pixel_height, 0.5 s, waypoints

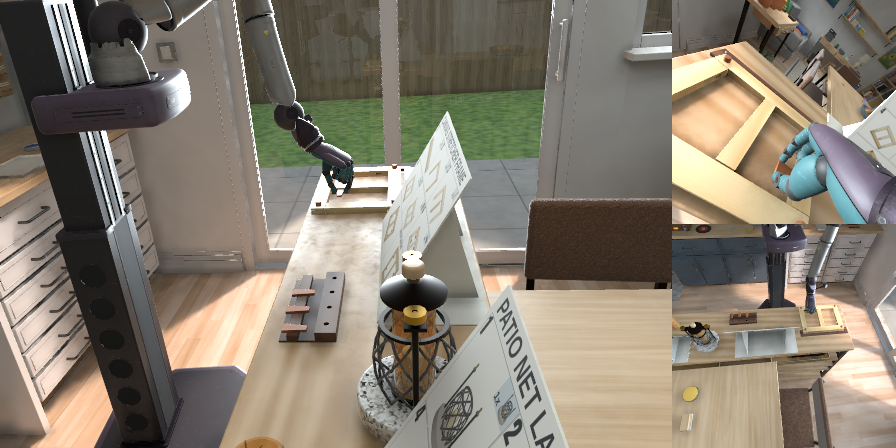R -27 515 1332, 0 100 -1, 99 0 -10, 5, tips 15 33 124, 15 62 125, 6 45 63, -10 42 56, -22 42 51. Base. Camera 552, -3 42 91, 100 7 0

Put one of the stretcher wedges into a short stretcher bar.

R339190032500501500495t501513496i502488496m500500500r500500500l501499500 B500500500
